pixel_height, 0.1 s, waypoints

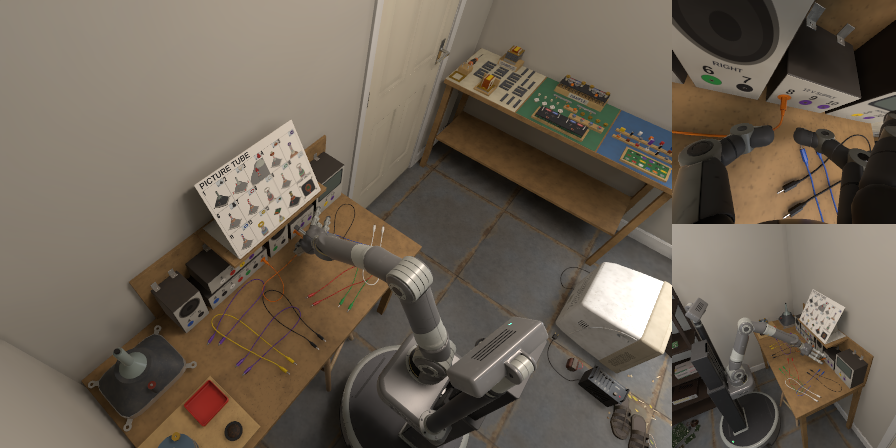R -36 1371 929, -32 71 62, 58 -37 73, 23, tips 0 -24 158, 30 125 157, 0 22 160, -30 122 159. Camera 1460, 6 81 59, 100 -7 0

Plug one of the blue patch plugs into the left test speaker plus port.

R306235093500501500498t500500500i500500500m500500501r500504497
